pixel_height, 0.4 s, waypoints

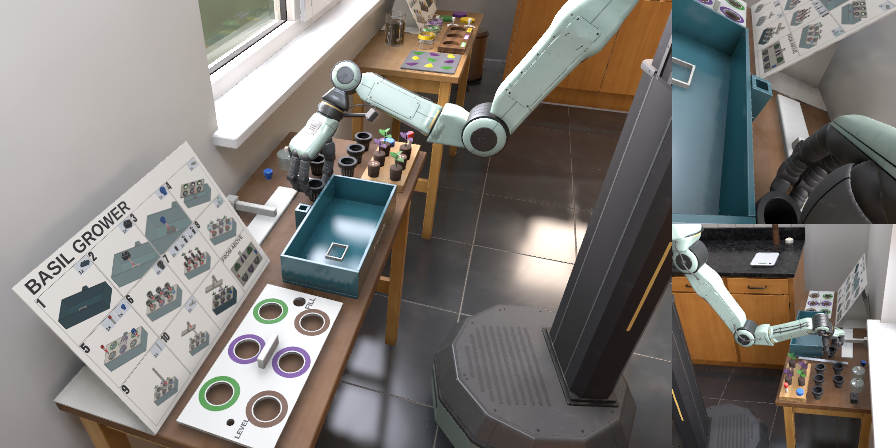R -57 684 1074, -1 100 -1, -74 -1 -67, 41, tips 20 24 148, 31 85 150, 8 84 150, -13 52 67. Base. Camera 730, 0 60 80, 100 1 0

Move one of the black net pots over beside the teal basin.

R314183044500500500497t500501500i500500500m500500500r500500500
